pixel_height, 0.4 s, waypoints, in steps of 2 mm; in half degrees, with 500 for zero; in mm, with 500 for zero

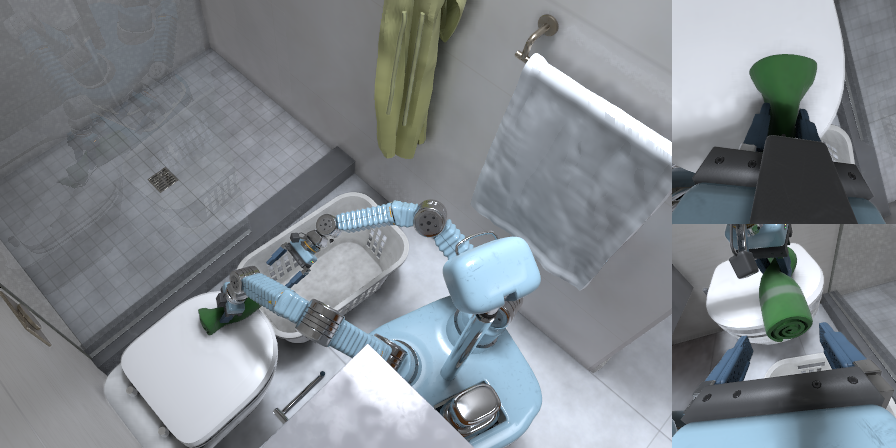R -173 1722 786, -72 45 -53, -60 0 80, 94. L -346 1741 659, -42 90 -11, -26 -1 97, 38. Camera 2301, 0 87 49, 100 0 0

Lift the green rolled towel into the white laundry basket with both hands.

R276275287 L223312279500500499495
